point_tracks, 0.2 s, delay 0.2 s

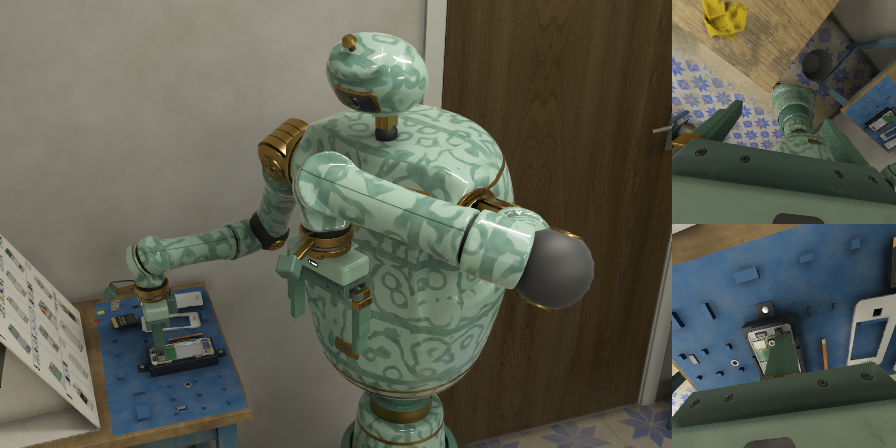R -375 254 1779, 1 89 46, -31 -43 85, 0. L -11 137 1138, 1 89 46, -69 -32 64, 110. Base. Camera 1074, -1 -89 -45
0: (151.9, 294.8, 1.724)
1: (158.5, 345.7, 1.770)
2: (157.3, 340.5, 1.787)
10: (325.8, 246.4, 1.083)
11: (295.0, 305.5, 1.180)
12: (361.2, 344.2, 1.096)
base: (0.000, 0.000, 0.000)

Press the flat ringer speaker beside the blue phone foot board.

0: (155.5, 299.8, 1.684)
1: (168.3, 355.5, 1.719)
2: (155.8, 342.9, 1.759)
10: (325.6, 246.5, 1.083)
11: (294.8, 305.5, 1.180)
12: (361.0, 344.2, 1.096)
